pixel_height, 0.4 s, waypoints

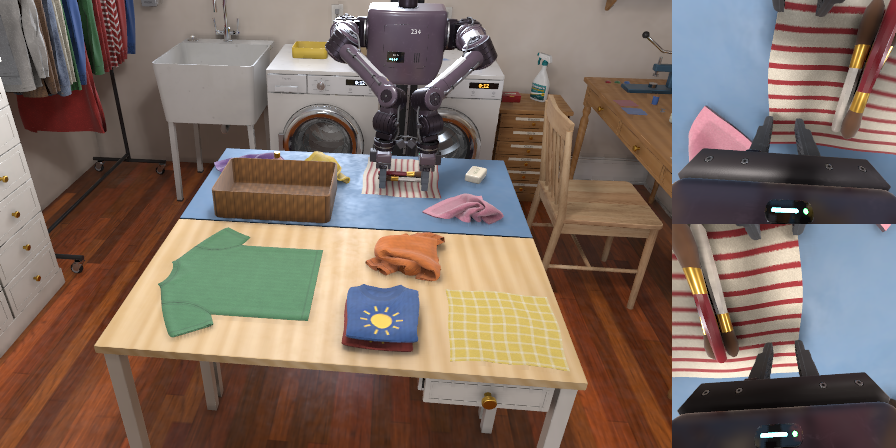R 158 833 1660, 0 100 0, -10 0 -100, 31. L 294 833 1643, 0 100 0, 9 0 100, 31. Base. Camera 870, 0 51 86, 100 0 0

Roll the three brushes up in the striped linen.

R381187015 L423189016500500500500
